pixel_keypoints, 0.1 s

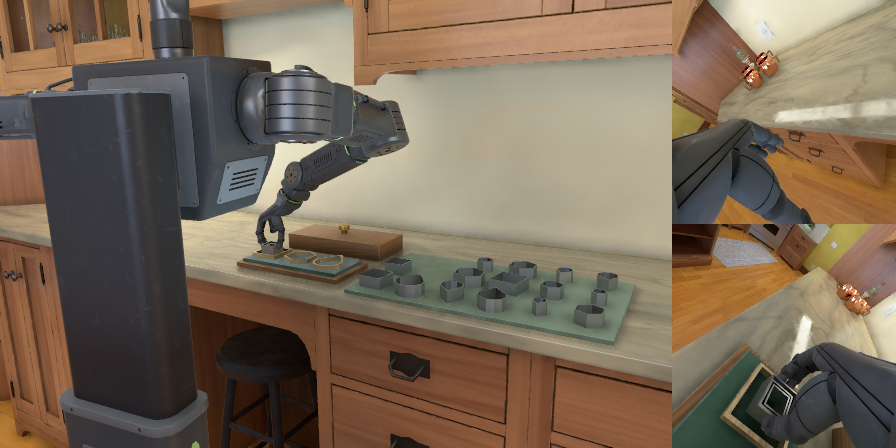R -162 51 1397, 3 98 21, -83 -10 54, 34, tips 12 17 104, 19 63 105, 5 63 105, -8 36 47, -18 35 43. L -642 -78 1352, 3 97 22, 33 20 -92, 81, tips 13 10 103, 18 -89 104, 3 -90 105, -11 -90 102, -24 -88 86. Base. Camera 403, -3 -97 -22

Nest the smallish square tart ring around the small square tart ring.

R433461500442531503430528497t502523494i499488498m499489497r500499501l500500500 L233378500238456500242447500 B500500500
